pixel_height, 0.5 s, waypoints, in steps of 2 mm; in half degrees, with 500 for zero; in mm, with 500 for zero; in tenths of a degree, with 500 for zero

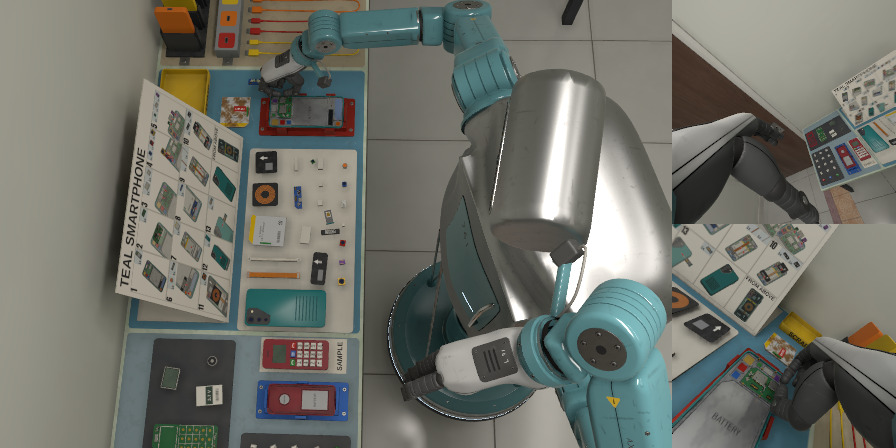R -172 1435 783, 0 99 -12, -100 0 3, 0, tips 17 37 107, 19 55 108, 7 43 74. L 111 813 100, 0 100 0, 97 0 24, 96, tips 15 12 123, 21 -106 124, 4 -106 125. Base. Camera 2296, -3 95 32, 100 4 0

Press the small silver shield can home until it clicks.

R281098427501499501500t500504500i501496500m500500500 L462369742
